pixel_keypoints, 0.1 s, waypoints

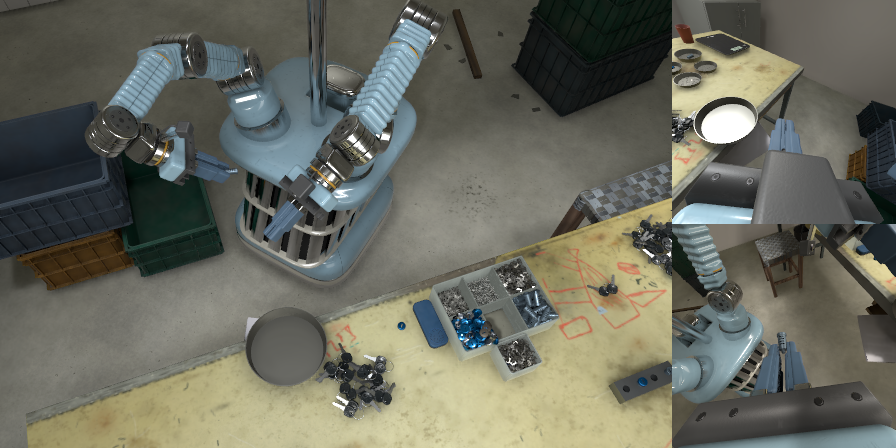R -231 -104 1122, 72 26 64, 16 84 -52, 11. L -114 16 1015, -66 75 1, -69 -62 36, 1. Camera 1028, 1 -53 -85

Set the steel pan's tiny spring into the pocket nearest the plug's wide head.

R330391501384415499385428502 L478402518423454516431469512
